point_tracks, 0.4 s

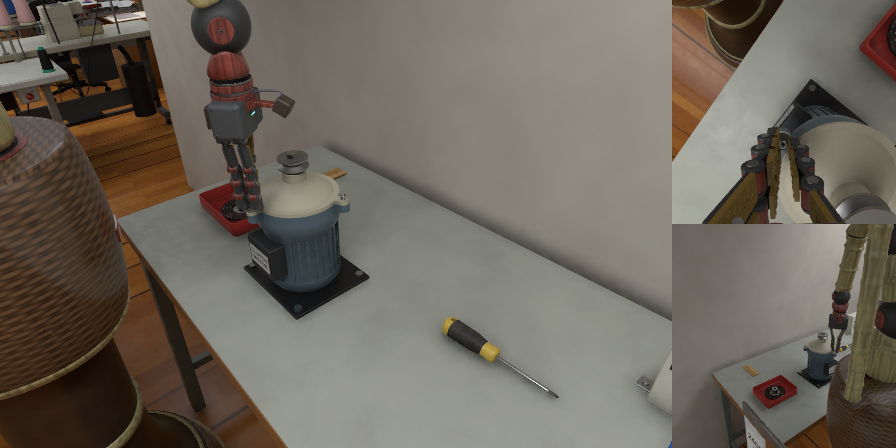R -146 -47 810, 5 83 55, 20 -55 81, 9. Base. Camera 623, -5 -83 -55
0: (239.0, 130.2, 0.743)
1: (247.3, 200.0, 0.798)
2: (253.1, 191.6, 0.821)
base: (0.000, 0.000, 0.000)

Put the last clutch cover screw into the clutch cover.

0: (237.4, 131.9, 0.744)
1: (245.0, 201.1, 0.800)
2: (251.6, 193.6, 0.820)
